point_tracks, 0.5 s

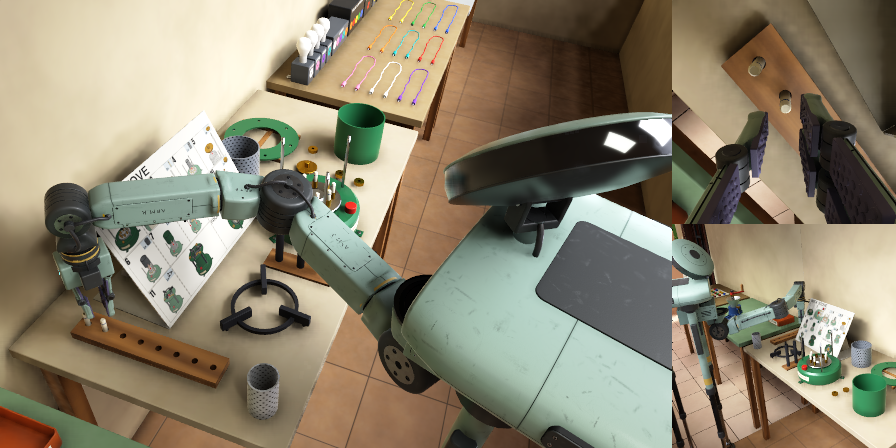R -461 159 1040, -10 74 67, 82 -32 48, 22. Base. Camera 959, 10 -73 -67
0: (83.3, 262.4, 0.960)
1: (85.2, 309.4, 1.030)
2: (107.7, 300.7, 1.050)
base: (0.000, 0.000, 0.000)

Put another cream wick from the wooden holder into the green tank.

0: (85.5, 268.9, 0.971)
1: (87.1, 314.9, 1.041)
2: (109.3, 306.3, 1.062)
